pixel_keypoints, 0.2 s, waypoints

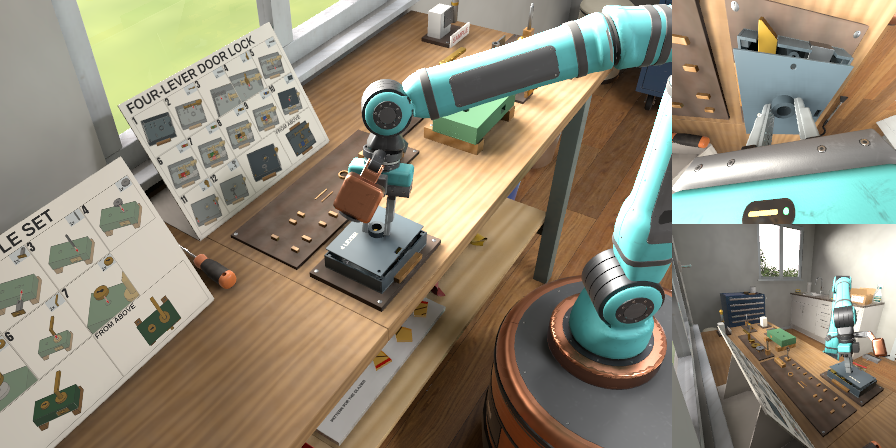R 75 4 1234, -5 90 43, 97 14 -18, 29. Camera 1737, -5 -75 -65

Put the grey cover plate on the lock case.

R544412502534502499546505504
